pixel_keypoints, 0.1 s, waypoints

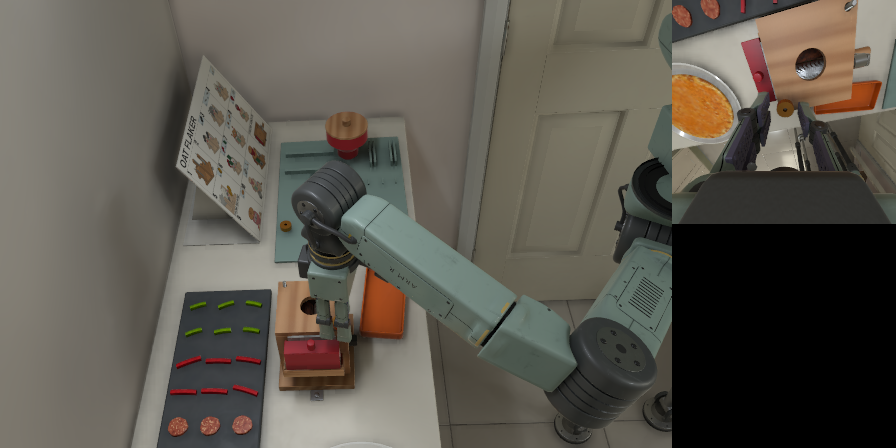R 5 136 995, 5 68 73, 22 -72 66, 36. Camera 1728, -5 -69 -73

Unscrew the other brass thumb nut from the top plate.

R498560502501646513503630490
